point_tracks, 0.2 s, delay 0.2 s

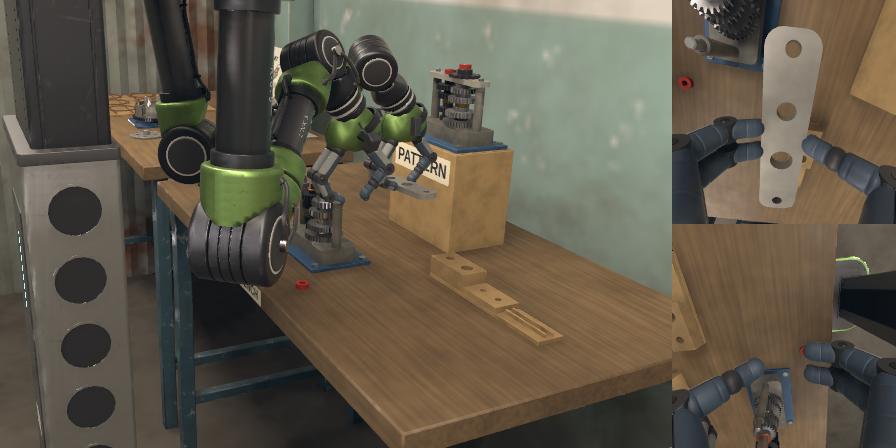R 23 -36 1197, -3 95 33, -89 12 -44, 33, tips 0 -26 129, 12 25 131, -12 25 131. L 116 -66 1351, -2 95 32, 85 -16 51, 32, tips 0 24 128, 12 -25 130, -12 -25 130. Base. Camera 529, 3 -95 -32
0: (352.4, 126.4, 1.158)
1: (364.3, 198.8, 1.209)
2: (334.7, 202.5, 1.185)
3: (0.000, -0.026, 0.129)
4: (0.012, 0.025, 0.131)
5: (-0.012, 0.025, 0.131)
10: (402.8, 120.2, 1.312)
11: (411.0, 184.3, 1.364)
12: (387.8, 188.1, 1.338)
13: (0.000, 0.024, 0.128)
14: (0.012, -0.025, 0.130)
15: (-0.012, -0.025, 0.130)
base: (0.000, 0.000, 0.000)

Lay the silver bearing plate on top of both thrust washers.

0: (352.6, 126.5, 1.158)
1: (364.6, 198.9, 1.209)
2: (334.9, 202.6, 1.186)
3: (0.000, -0.026, 0.130)
10: (392.3, 108.0, 1.313)
11: (397.6, 173.4, 1.359)
12: (379.7, 175.3, 1.343)
13: (0.000, 0.009, 0.121)
14: (0.012, -0.012, 0.125)
15: (-0.012, -0.013, 0.125)
